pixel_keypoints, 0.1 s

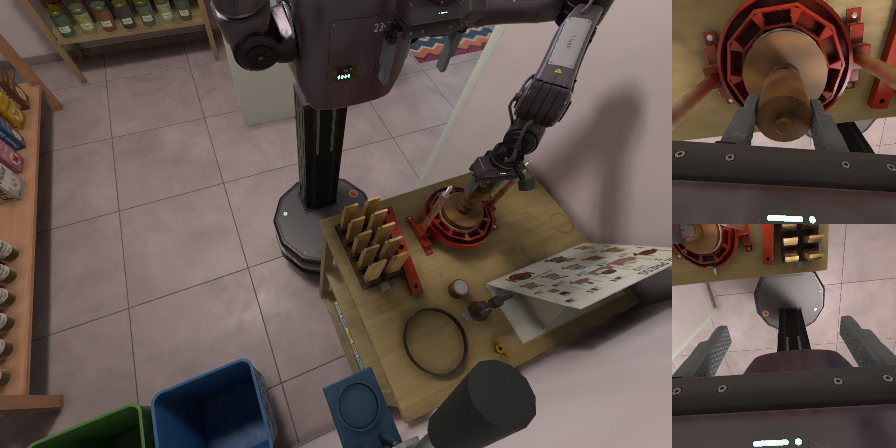R 141 -279 558, -7 48 87, -93 29 -23, 110. L 390 -92 847, -6 48 88, -99 11 -13, 49. Base. Camera 1618, 6 -48 -87

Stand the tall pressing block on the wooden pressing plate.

R600158500607260500545279500 L662409508629452508649449507 B500500500
